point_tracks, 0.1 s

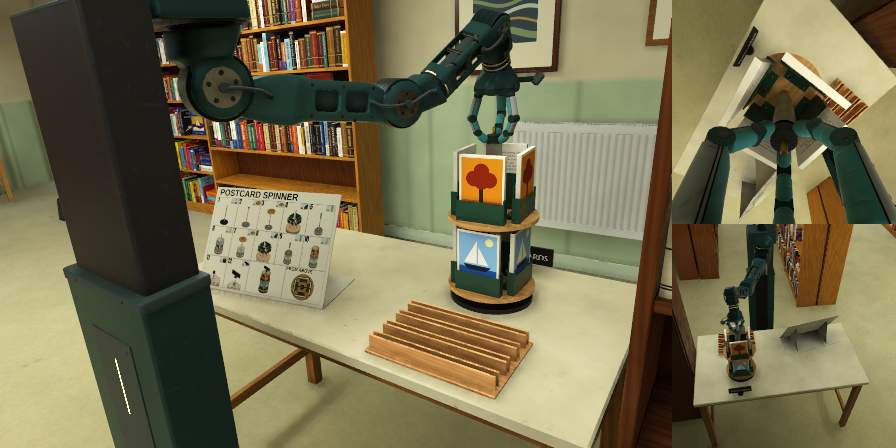R 365 -203 1131, 7 94 33, -52 32 -80, 27, tips 0 -21 152, 18 11 152, -20 12 153. Base. Camera 1333, -8 -94 -32
0: (495.8, 80.3, 1.092)
1: (496.7, 132.7, 1.150)
2: (491.4, 136.3, 1.112)
3: (0.000, -0.021, 0.152)
4: (0.018, 0.011, 0.152)
5: (-0.020, 0.012, 0.153)
base: (0.000, 0.000, 0.000)

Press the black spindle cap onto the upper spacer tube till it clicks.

0: (496.0, 80.1, 1.091)
1: (497.0, 132.4, 1.151)
2: (491.4, 136.2, 1.111)
3: (0.000, -0.023, 0.152)
4: (0.021, 0.012, 0.152)
5: (-0.022, 0.013, 0.152)
base: (0.000, 0.000, 0.001)
